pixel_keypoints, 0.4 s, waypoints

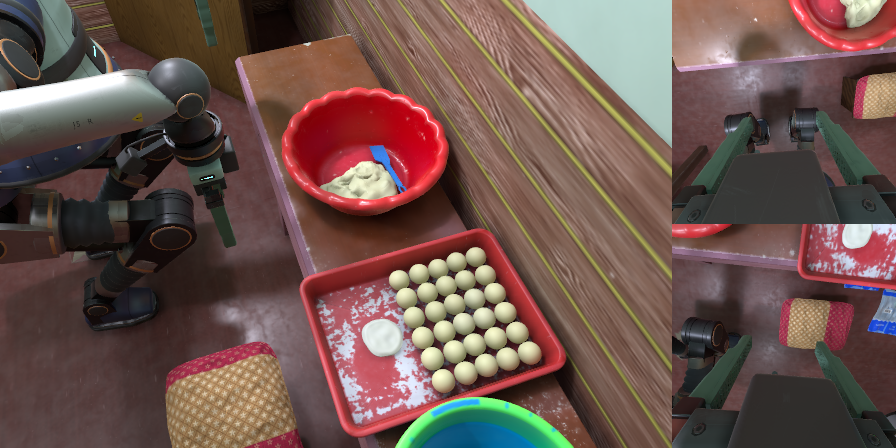R -165 -13 735, 3 58 81, 32 77 -56, 80. L -235 -360 914, 3 60 80, 32 75 -58, 80. Camera 838, -1 -59 -81

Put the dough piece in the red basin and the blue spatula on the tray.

R429484550441512544458590547 L404142590426249561412222571
